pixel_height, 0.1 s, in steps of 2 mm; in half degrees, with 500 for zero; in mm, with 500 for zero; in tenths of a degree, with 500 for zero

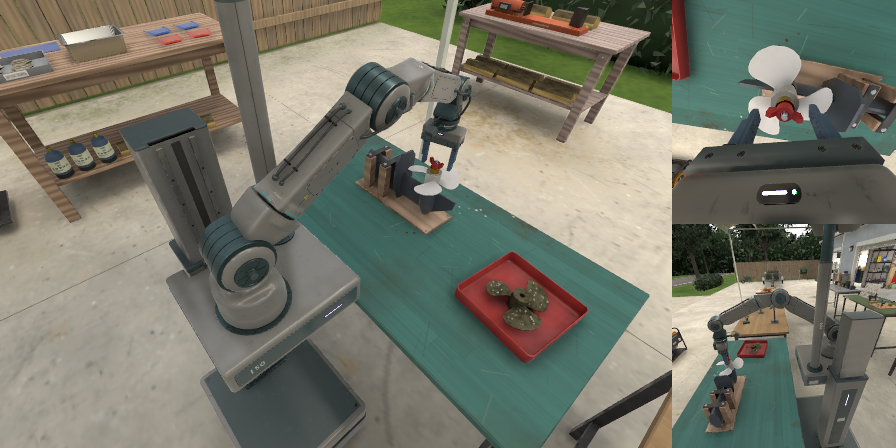R 296 603 860, 1 100 0, -81 1 58, 70. Base. Camera 1590, -1 71 71, 100 1 0

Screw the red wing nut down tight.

R436161493500499500500 B500500500
